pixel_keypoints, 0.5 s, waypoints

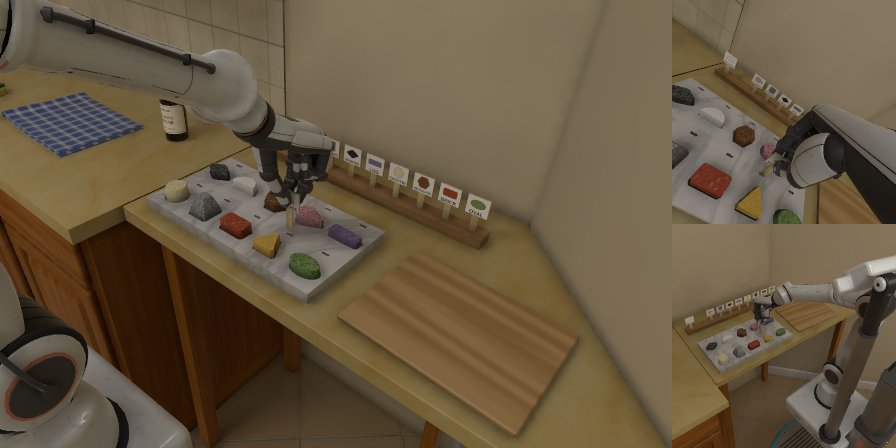R -83 -54 906, 1 77 64, 62 -50 60, 0, tips 21 55 176, 34 76 178, 9 77 178, -15 60 80, -31 60 72. Base. Camera 604, 4 -81 -58

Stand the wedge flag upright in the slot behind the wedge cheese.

R447371501449462502457453502t501509497i499495498m499495498r500500500l501500500 B500500500
